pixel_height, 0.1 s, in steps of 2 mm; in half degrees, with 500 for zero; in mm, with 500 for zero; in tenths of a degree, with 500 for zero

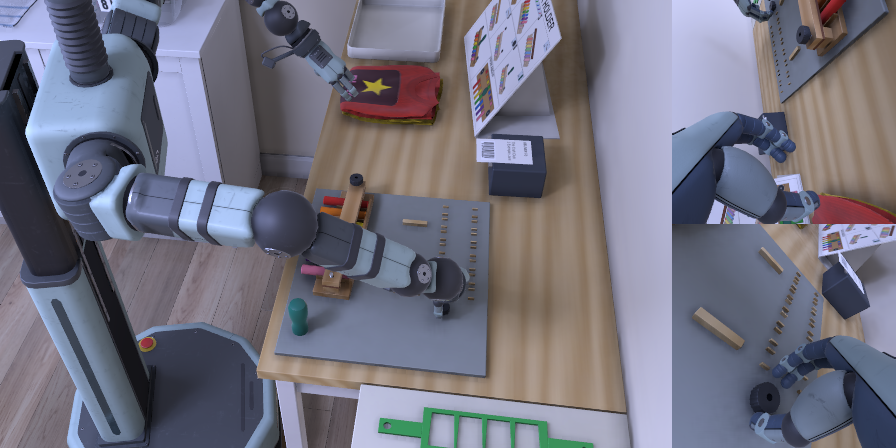R 155 1096 873, -1 100 0, 39 1 92, 36, tips 13 15 104, 20 64 105, 5 63 105, -8 34 56. L -20 976 1371, 43 85 30, -57 0 82, 40, tips 13 -13 104, 20 -66 106, 5 -66 105, -8 -34 55. Base. Camera 1908, -3 71 70, 100 4 0

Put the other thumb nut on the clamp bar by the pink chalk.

R442304402500500500499t500500500i500500500m500500500r500500500 L342088466500500500499t500500500i500500500m500501500r500500500 B500500500
